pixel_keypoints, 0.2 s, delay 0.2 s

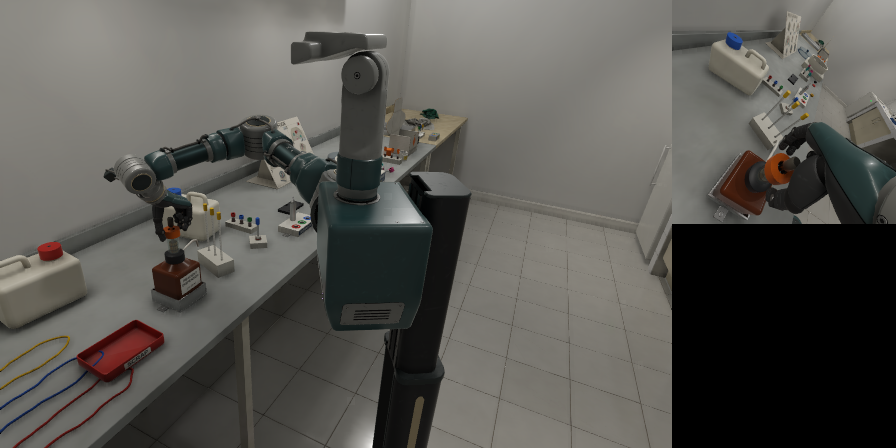R -439 18 1125, -6 90 44, 39 -38 84, 57, tips 15 11 124, 24 83 125, 6 83 125, -10 40 66, -22 39 60. Base. Camera 745, 5 -90 -43

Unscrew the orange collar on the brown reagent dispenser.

R332447500329516505346502496t500508500i500492500m500492500r500500500l500500500 B500500500
